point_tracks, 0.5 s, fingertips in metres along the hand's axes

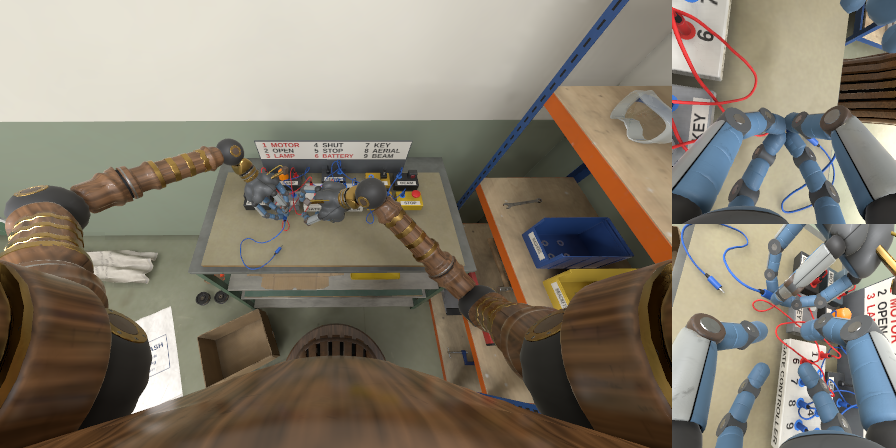R -86 -62 845, -63 6 78, 47 -77 44, 58, tips 0 -39 179, 39 0 179, 0 39 179, -39 0 179. L -202 -44 925, 46 64 62, 71 15 -69, 5, tips 0 14 177, 10 1 174, -1 -11 174, -16 -4 177. Base. Head 0 60. Camera 919, 0 -50 -87
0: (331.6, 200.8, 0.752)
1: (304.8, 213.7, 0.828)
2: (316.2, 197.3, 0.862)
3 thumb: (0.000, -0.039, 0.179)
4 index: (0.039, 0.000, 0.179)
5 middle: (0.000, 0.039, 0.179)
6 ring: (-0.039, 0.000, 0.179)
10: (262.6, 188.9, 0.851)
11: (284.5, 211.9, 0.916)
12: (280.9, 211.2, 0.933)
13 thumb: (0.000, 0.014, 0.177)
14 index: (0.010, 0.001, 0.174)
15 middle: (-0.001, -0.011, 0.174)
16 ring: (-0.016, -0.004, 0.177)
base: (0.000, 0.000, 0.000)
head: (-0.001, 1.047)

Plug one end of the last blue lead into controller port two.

0: (331.6, 200.8, 0.752)
1: (304.8, 213.7, 0.828)
2: (316.1, 197.3, 0.862)
3 thumb: (0.000, -0.040, 0.179)
4 index: (0.040, 0.000, 0.179)
6 ring: (-0.040, 0.000, 0.179)
10: (268.2, 184.9, 0.867)
11: (293.1, 205.8, 0.920)
12: (289.3, 208.7, 0.926)
13 thumb: (0.000, 0.008, 0.174)
14 index: (0.004, 0.000, 0.171)
15 middle: (0.000, -0.005, 0.171)
16 ring: (-0.005, 0.000, 0.171)
head: (0.001, 1.048)
